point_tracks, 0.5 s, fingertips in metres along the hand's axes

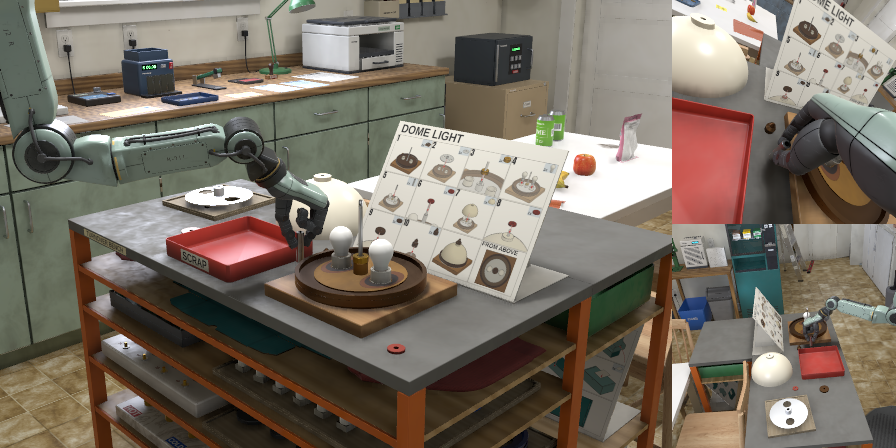R -72 31 1611, -4 90 44, 94 -11 33, 2, tips 19 41 148, 21 70 150, 8 54 75, -14 51 67. Base. Camera 606, -1 -95 -31
0: (301.1, 183.8, 1.559)
1: (294.4, 239.1, 1.608)
2: (304.6, 237.8, 1.615)
3 thumb: (0.019, 0.041, 0.148)
4 index: (0.021, 0.070, 0.150)
5 middle: (0.008, 0.054, 0.075)
6 ring: (-0.014, 0.051, 0.067)
base: (0.000, 0.000, 0.000)

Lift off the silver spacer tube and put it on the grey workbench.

0: (300.9, 188.1, 1.561)
1: (295.0, 243.1, 1.611)
2: (304.4, 241.8, 1.617)
3 thumb: (0.021, 0.055, 0.144)
4 index: (0.023, 0.057, 0.145)
5 middle: (0.008, 0.054, 0.076)
6 ring: (-0.014, 0.051, 0.068)
